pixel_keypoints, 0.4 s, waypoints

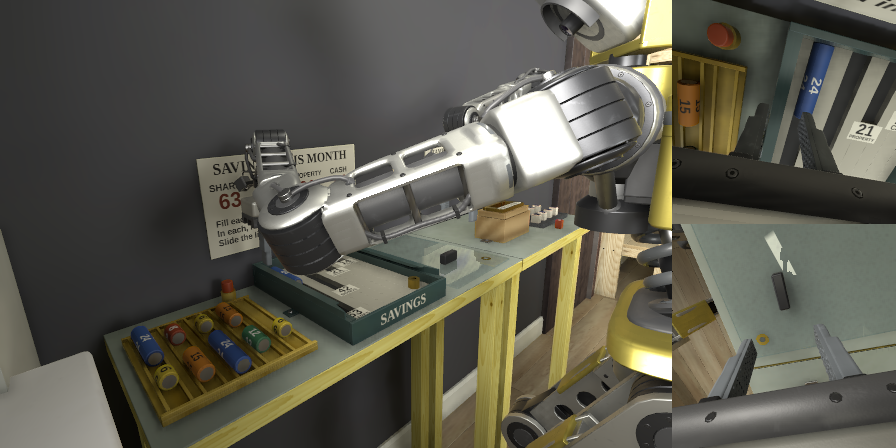R 284 -23 863, 6 97 25, -65 -15 74, 61. L -116 61 727, 0 95 32, 77 -20 61, 32. Base. Camera 1125, -5 -97 -25

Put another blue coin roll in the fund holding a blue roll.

R622406500 L417473360435567370408580364 B500500500
